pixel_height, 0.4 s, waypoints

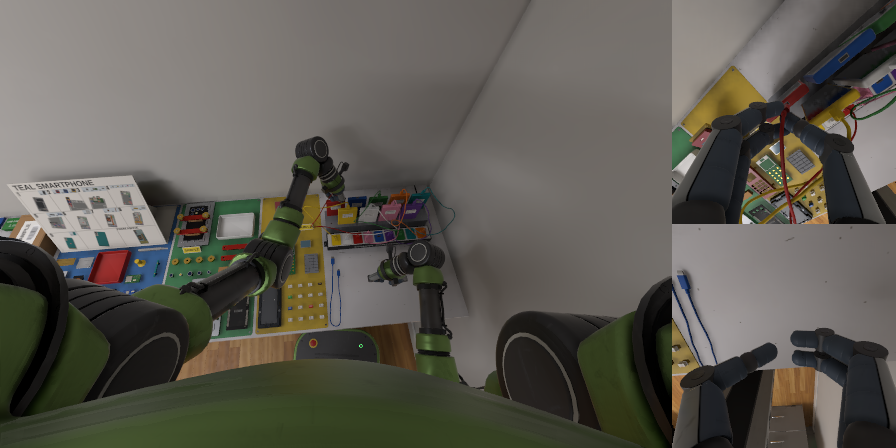R 172 849 229, 0 100 0, 100 0 10, 13, tips 0 -15 129, 12 15 130, -12 15 131. L -7 760 518, 5 98 18, 75 9 -66, 0, tips 0 4 143, 12 -8 146, -12 2 142. Base. Head 3 62. Camera 953, 0 88 47, 100 0 0

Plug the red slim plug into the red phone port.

R385280104500500500499t500499500i500500500m500500500 L333198181t500475484i500530481m500516489 B500500500 E500500
